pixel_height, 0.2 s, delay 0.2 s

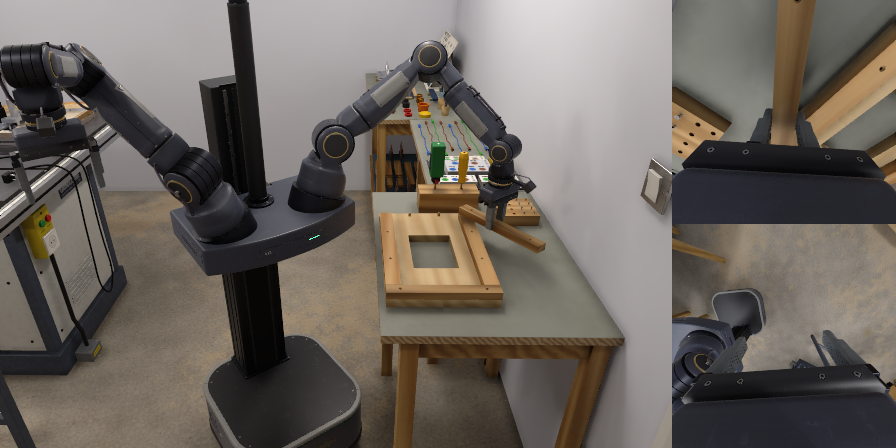R -510 408 874, 0 100 0, -83 0 -55, 110. L 436 734 1285, 0 100 0, -82 0 -57, 32. Base. Camera 810, -1 49 87, 100 2 0

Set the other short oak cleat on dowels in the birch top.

R065187402 L469215076500466501468
